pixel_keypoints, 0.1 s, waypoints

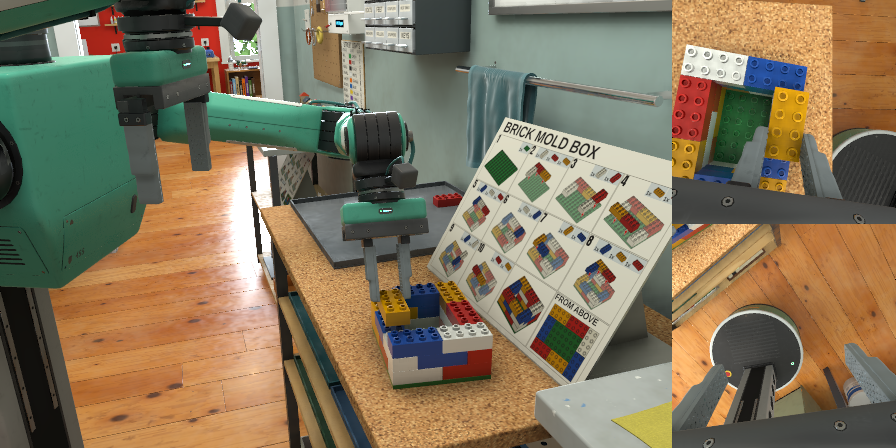R -160 -51 601, 5 94 34, -18 34 -92, 110. L 73 90 799, 9 99 -7, -99 8 -9, 30. Base. Camera 451, -5 -94 -33

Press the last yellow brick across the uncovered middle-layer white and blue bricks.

R326240501367401501313450501 L545479508547610509561608506 B500500500
